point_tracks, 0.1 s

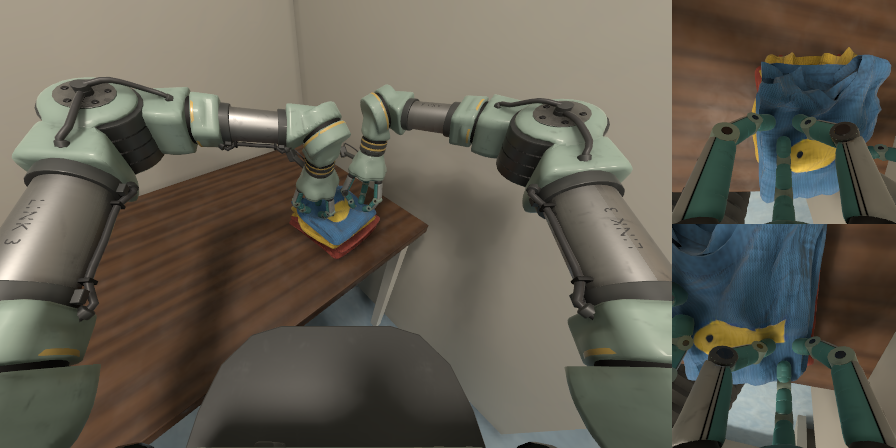R 66 -56 618, -12 76 64, 96 -7 25, 23, tips 0 -20 147, 17 10 147, -17 10 147. L -52 -42 581, -12 48 87, 27 -83 49, 23, tips 0 20 147, 17 -10 146, -17 -10 147. Base. Head 0 45. Camera 1285, 0 -70 -71
0: (368.2, 162.2, 0.541)
1: (351.5, 203.0, 0.613)
2: (366.3, 202.3, 0.624)
3: (0.000, -0.020, 0.147)
4: (0.017, 0.010, 0.147)
5: (-0.017, 0.010, 0.147)
10: (317.5, 176.5, 0.476)
11: (317.5, 200.4, 0.591)
12: (312.3, 213.7, 0.570)
13: (0.000, 0.020, 0.147)
14: (0.017, -0.010, 0.146)
15: (-0.017, -0.010, 0.147)
base: (0.000, 0.000, 0.000)
head: (-0.001, 0.785)

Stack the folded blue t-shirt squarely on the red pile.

0: (367.9, 165.3, 0.546)
1: (351.3, 205.4, 0.618)
2: (366.1, 204.7, 0.629)
4: (0.018, 0.010, 0.147)
10: (317.8, 178.6, 0.480)
11: (317.7, 201.9, 0.595)
12: (312.5, 215.2, 0.574)
14: (0.016, -0.010, 0.147)
15: (-0.016, -0.010, 0.147)
